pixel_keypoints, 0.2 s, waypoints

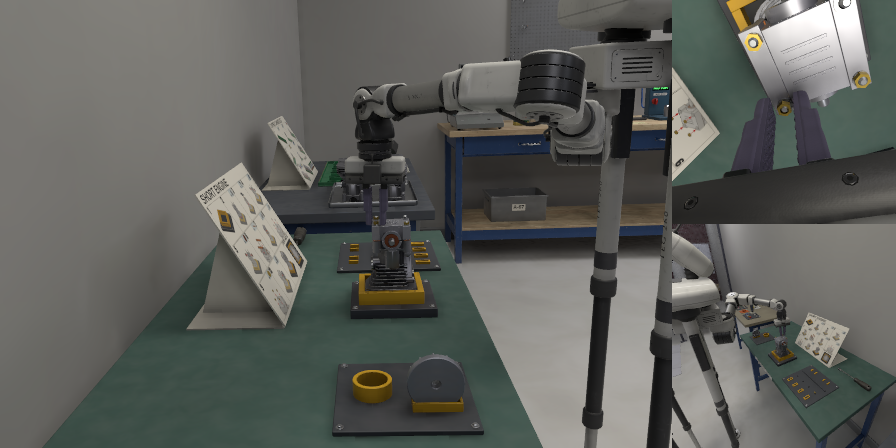R 79 -11 1231, 3 97 24, 98 2 -22, 16. Base. Camera 1290, -4 -97 -23

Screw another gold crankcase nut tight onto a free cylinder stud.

R538400500530490499548491501 B500500500
